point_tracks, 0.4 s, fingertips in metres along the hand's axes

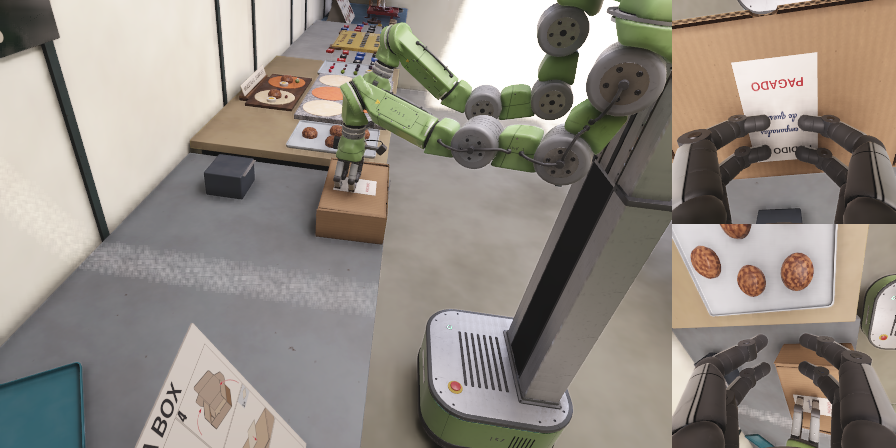R 73 -317 1350, -38 79 48, 89 45 -3, 34, tips 19 -25 147, 18 25 147, -18 25 147, -18 -25 146. L 32 -107 1208, -8 81 59, -25 55 -79, 26, tips 19 21 131, 18 -22 131, -18 -21 131, -18 21 131. Base. Camera 697, 7 -81 -58
0: (375.5, 83.0, 1.292)
1: (351.0, 116.0, 1.350)
2: (366.8, 123.8, 1.349)
3 thumb: (0.019, -0.025, 0.147)
4 index: (0.018, 0.025, 0.147)
5 middle: (-0.018, 0.025, 0.147)
6 ring: (-0.018, -0.025, 0.146)
10: (351.0, 144.2, 1.138)
11: (344.7, 188.1, 1.190)
12: (348.6, 180.0, 1.227)
13 thumb: (0.019, 0.021, 0.131)
14 index: (0.018, -0.022, 0.131)
15 middle: (-0.018, -0.021, 0.131)
16 ring: (-0.018, 0.021, 0.131)
base: (0.000, 0.000, 0.000)

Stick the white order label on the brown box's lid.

0: (375.5, 83.0, 1.292)
1: (350.9, 116.0, 1.350)
2: (366.9, 123.8, 1.349)
10: (353.3, 145.9, 1.139)
11: (347.4, 189.9, 1.191)
12: (351.3, 181.6, 1.228)
13 thumb: (0.018, 0.021, 0.131)
15 middle: (-0.018, -0.023, 0.132)
16 ring: (-0.018, 0.023, 0.133)
